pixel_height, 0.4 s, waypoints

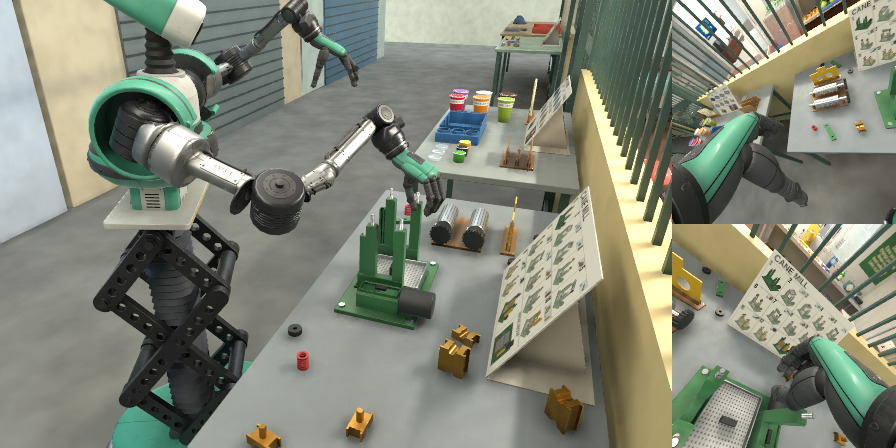R 195 478 1055, 3 100 -4, 91 -5 -41, 22, tips 16 28 125, 21 65 125, 4 65 126, -12 66 122, -28 68 109. L -7 280 1478, 0 100 -1, -99 0 -15, 96, tips 15 12 123, 21 -106 124, 4 -106 125, -13 -107 122, -28 -104 102. Base. Camera 706, 0 44 90, 100 1 0

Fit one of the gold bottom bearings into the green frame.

R422206227500500500501t500499500i500500500m500500500r500499500l500500500 L333082425500500500500 B569509454
